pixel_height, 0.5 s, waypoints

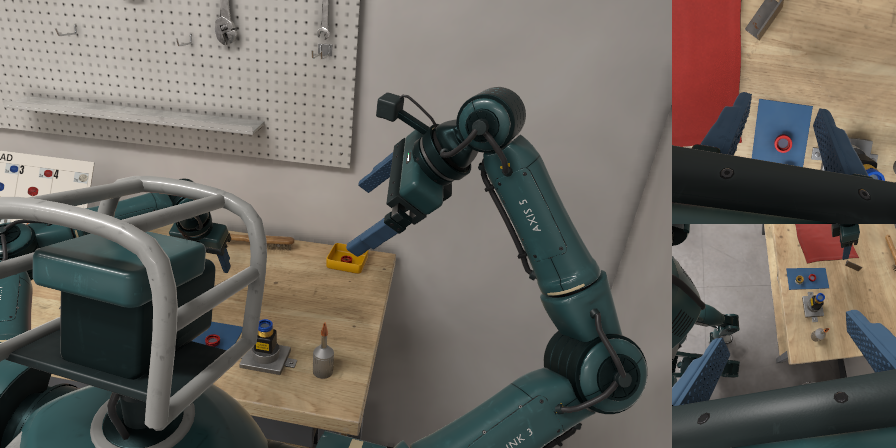R 51 321 653, -60 73 33, 14 -31 94, 110. L -244 646 1035, 11 92 38, 96 0 -27, 60. Base. Camera 811, 2 46 89, 100 -4 0

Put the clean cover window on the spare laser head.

R363212490 L210324056493507502488 B500500500
